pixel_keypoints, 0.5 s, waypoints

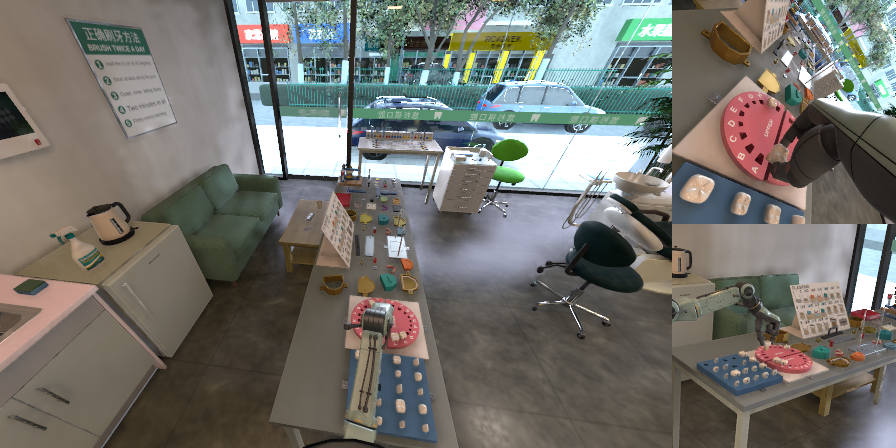R 173 406 893, 20 82 53, 26 -57 78, 15, tips 19 32 149, 21 79 150, 8 54 76, -14 52 67. Base. Head 5 36. Camera 939, 0 -81 -59

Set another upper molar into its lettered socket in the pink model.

R540629528543662532544654518t503517496i502484496m500500500r500500500 B501500500
